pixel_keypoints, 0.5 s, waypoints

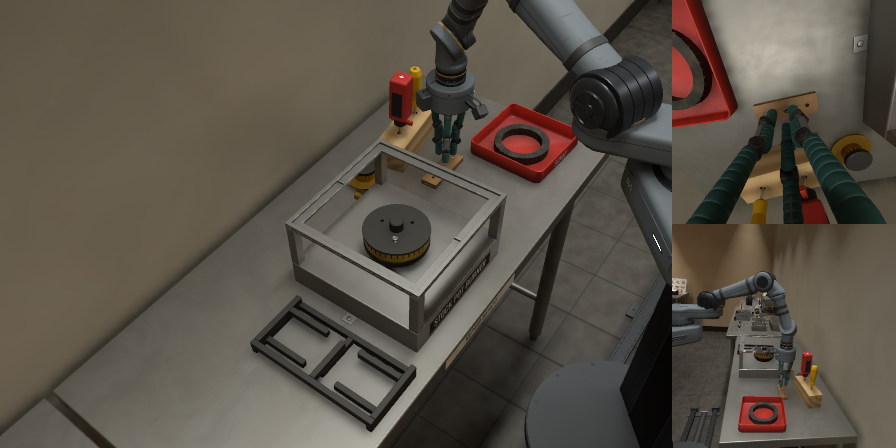R 250 -164 1561, 7 69 72, -15 72 -68, 22. Base. Camera 1087, -7 -69 -72

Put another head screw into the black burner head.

R609340511606393510606411511 B500500500
